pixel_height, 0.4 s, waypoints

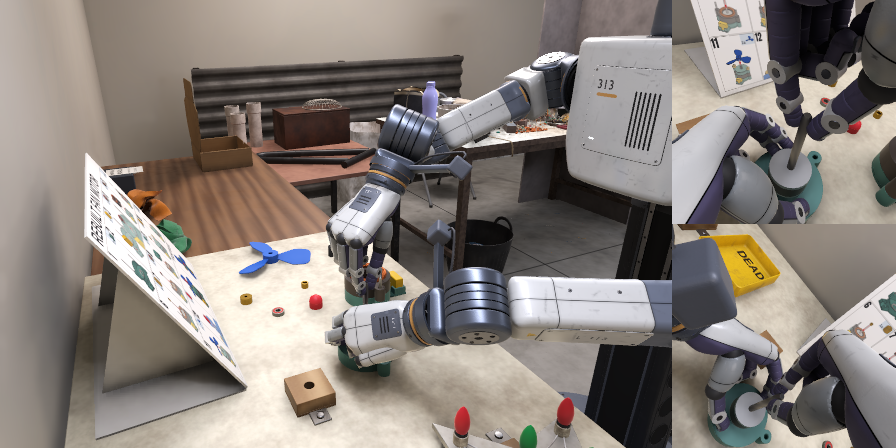R 34 339 598, 0 100 0, -72 -1 -69, 0, tips 15 37 125, 16 56 126, 6 44 65, -10 41 59, -22 41 53. L 36 420 595, -5 71 70, 100 -1 8, 52, tips 15 -14 124, 24 -80 125, 6 -81 125, -10 -40 66, -21 -40 59. Base. Camera 462, -1 38 92, 100 2 0

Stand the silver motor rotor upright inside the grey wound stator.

R365281127t501508497i501493497m500500500r500500500l500500500 L365331042500500500499t500500500i500500500m500501500r500500499l500500499 B500500500
